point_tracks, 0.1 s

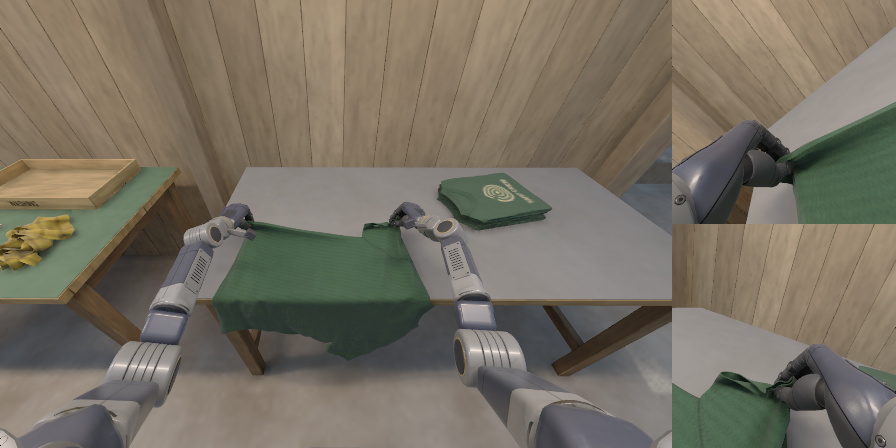R 198 -8 865, -42 34 84, 1 -92 38, 0, tips 16 43 125, 22 52 126, 3 50 127, -12 47 122, -28 49 109. L -296 -1 861, 5 34 94, -8 94 -33, 0, tips 16 -43 124, 22 -54 126, 6 -49 127, -12 -47 122, -28 -48 109. Base. Head 0 42. Camera 654, 0 -74 -67
0: (416.8, 206.9, 0.764)
1: (392.9, 223.5, 0.861)
2: (392.5, 218.1, 0.869)
3: (0.016, 0.043, 0.125)
4: (0.022, 0.052, 0.126)
5: (0.003, 0.050, 0.127)
6: (-0.012, 0.047, 0.122)
7: (-0.028, 0.049, 0.109)
10: (233.5, 209.1, 0.748)
11: (247.8, 225.6, 0.858)
12: (249.0, 220.1, 0.864)
13: (0.016, -0.043, 0.124)
14: (0.022, -0.054, 0.126)
15: (0.006, -0.049, 0.127)
16: (-0.012, -0.047, 0.122)
17: (-0.028, -0.048, 0.109)
base: (0.000, 0.000, 0.000)
head: (0.001, 0.734)

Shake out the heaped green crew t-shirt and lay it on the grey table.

0: (416.9, 206.8, 0.763)
1: (393.0, 223.5, 0.860)
2: (392.5, 218.1, 0.867)
3: (0.021, 0.081, 0.103)
4: (0.019, 0.031, 0.115)
5: (0.005, 0.036, 0.119)
6: (-0.012, 0.048, 0.122)
7: (-0.028, 0.050, 0.109)
10: (233.2, 209.1, 0.747)
11: (247.6, 225.6, 0.857)
12: (248.7, 220.1, 0.863)
13: (0.020, -0.080, 0.104)
14: (0.019, -0.030, 0.115)
15: (0.005, -0.036, 0.120)
base: (0.006, -0.001, 0.002)
